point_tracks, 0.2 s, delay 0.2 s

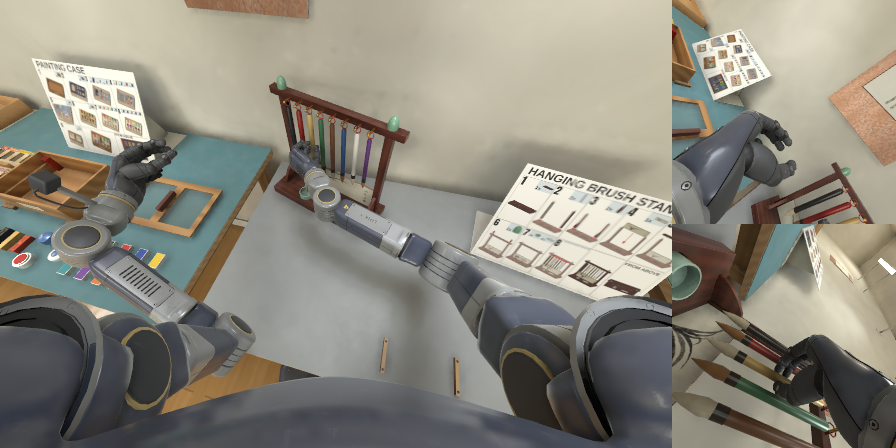R -74 -232 683, 27 -80 54, -96 -25 12, 10, tips 15 34 124, 24 59 125, 6 60 125, -10 41 58, -22 41 53. L -381 -164 502, 65 -63 43, 76 53 -37, 22, tips 15 -29 124, 24 -65 125, 6 -65 125, -10 -41 66, -21 -39 60. Base. Head 0 57. Camera 674, 0 -54 -84
0: (296.2, 173.6, 0.619)
1: (315.4, 147.8, 0.681)
2: (306.0, 145.8, 0.685)
3: (0.015, 0.034, 0.124)
4: (0.024, 0.059, 0.125)
5: (0.006, 0.060, 0.125)
6: (-0.010, 0.041, 0.058)
7: (-0.022, 0.041, 0.053)
10: (106.4, 179.0, 0.450)
11: (169.3, 153.8, 0.494)
12: (160.3, 146.2, 0.509)
13: (0.015, -0.029, 0.124)
14: (0.024, -0.065, 0.125)
15: (0.006, -0.065, 0.125)
16: (-0.010, -0.041, 0.066)
17: (-0.021, -0.039, 0.060)
base: (0.000, 0.000, 0.000)
head: (0.001, 1.001)

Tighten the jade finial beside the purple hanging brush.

0: (296.2, 173.6, 0.619)
1: (316.7, 148.1, 0.681)
2: (304.7, 145.5, 0.686)
3: (0.015, 0.029, 0.124)
4: (0.024, 0.064, 0.126)
5: (0.006, 0.064, 0.126)
6: (-0.010, 0.042, 0.058)
7: (-0.021, 0.040, 0.053)
10: (106.4, 179.1, 0.450)
11: (169.3, 153.9, 0.494)
12: (160.3, 146.3, 0.509)
14: (0.023, -0.065, 0.125)
